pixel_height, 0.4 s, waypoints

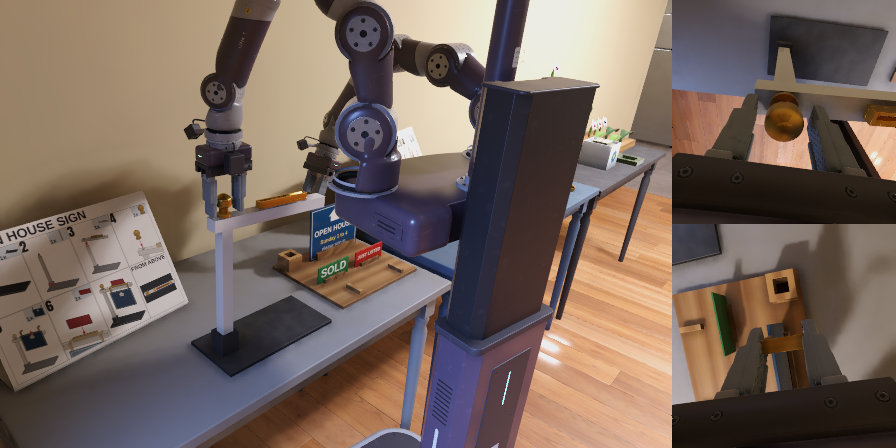R -38 544 1408, -27 91 -33, -72 3 69, 36. L -193 397 954, -1 100 -1, 74 1 67, 50. Base. Camera 746, 2 40 91, 100 -6 0

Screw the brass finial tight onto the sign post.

R310197199500500500490 L224205349500469501452 B500500500
